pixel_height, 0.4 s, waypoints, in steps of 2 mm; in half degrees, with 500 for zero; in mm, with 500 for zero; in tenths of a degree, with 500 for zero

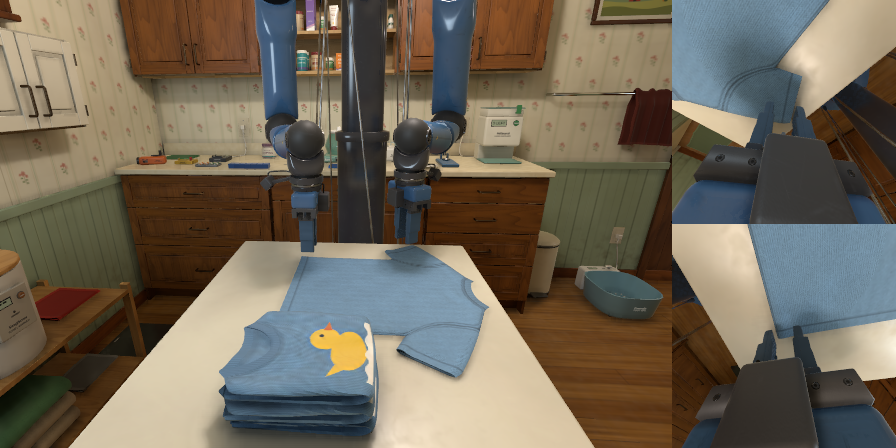R -62 296 715, 0 100 0, -9 0 -100, 27. L 160 296 758, 0 100 0, -45 0 89, 29. Base. Camera 1180, 0 33 94, 100 1 0

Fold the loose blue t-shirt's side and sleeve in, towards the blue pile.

R308253430 L405246428 B500500500
